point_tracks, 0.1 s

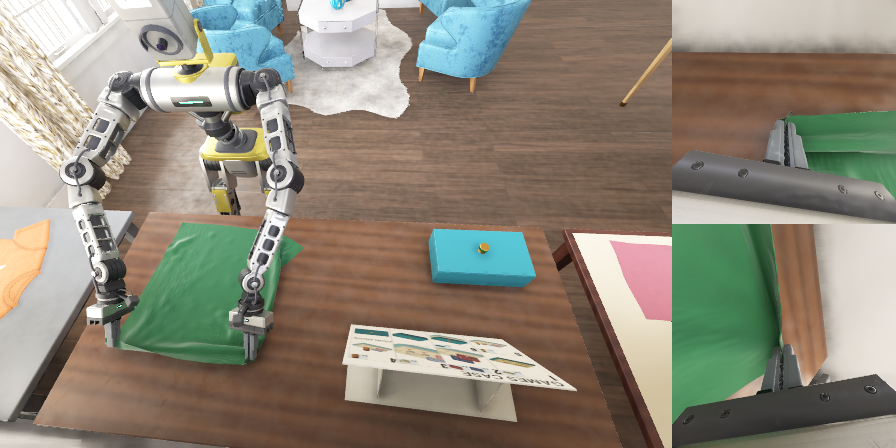R -640 338 859, -3 100 9, -10 9 -99, 2. L -233 357 820, -4 99 10, -95 -7 31, 3. Base. Camera 1674, -6 -57 -82
0: (110.6, 300.1, 0.847)
1: (115.6, 338.8, 0.870)
2: (109.2, 342.5, 0.848)
10: (250.2, 310.8, 0.807)
11: (246.4, 352.1, 0.823)
12: (253.6, 353.8, 0.816)
base: (0.000, 0.000, 0.000)

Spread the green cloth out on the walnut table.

0: (109.9, 299.7, 0.849)
1: (117.7, 336.8, 0.881)
2: (105.5, 343.8, 0.839)
10: (251.6, 310.0, 0.810)
11: (245.0, 350.7, 0.828)
12: (258.2, 353.7, 0.815)
